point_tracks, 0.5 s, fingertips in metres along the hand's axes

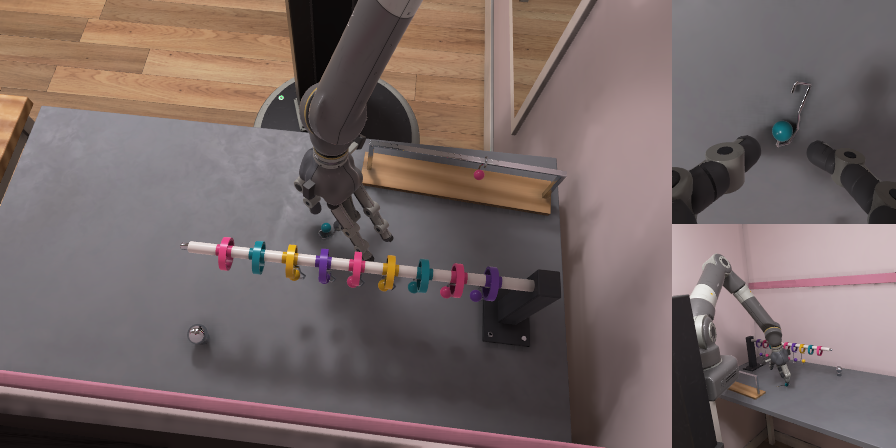R -17 -19 1005, -4 55 83, 77 55 -32, 38, tips 0 -32 176, 30 125 157, 0 29 178, -30 124 157. Base. Camera 1784, 0 -38 -92
0: (328.4, 175.7, 0.905)
1: (315.5, 205.6, 1.014)
2: (337.5, 221.2, 0.995)
3 thumb: (0.000, -0.032, 0.176)
4 index: (0.030, 0.125, 0.157)
5 middle: (0.000, 0.029, 0.178)
6 ring: (-0.030, 0.124, 0.157)
base: (0.000, 0.000, 0.000)

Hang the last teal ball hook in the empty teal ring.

0: (328.3, 182.1, 0.918)
1: (315.7, 210.2, 1.028)
2: (336.5, 226.6, 1.009)
4 index: (0.030, 0.125, 0.156)
5 middle: (0.000, 0.030, 0.178)
6 ring: (-0.030, 0.125, 0.157)
